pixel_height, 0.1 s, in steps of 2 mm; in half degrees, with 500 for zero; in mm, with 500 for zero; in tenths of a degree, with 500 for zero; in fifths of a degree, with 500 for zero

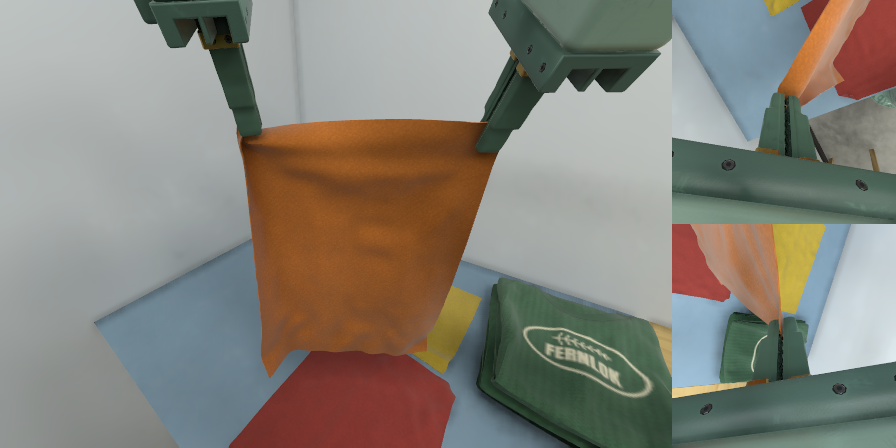R 145 38 244, 4 87 50, 5 -50 86, 2. L -84 25 257, 1 93 37, 19 36 -91, 2. Base. Head 3 29. Camera 1318, 0 48 88, 100 0 0

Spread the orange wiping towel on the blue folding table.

R490134640500500500498 L247118646500500500498 B505507509
